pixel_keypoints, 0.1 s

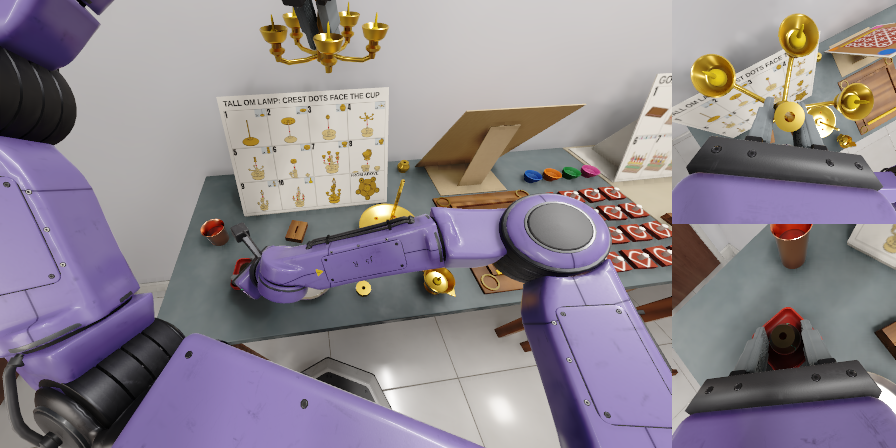R -204 106 515, -60 14 79, 53 -67 53, 47. L -20 -316 381, 23 23 95, 87 39 -31, 29. Base. Head 18 52. Camera 497, 0 -62 -79

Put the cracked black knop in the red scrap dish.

R427560447396578456418543458 L458103484492220501482218477 B500500500 E501499
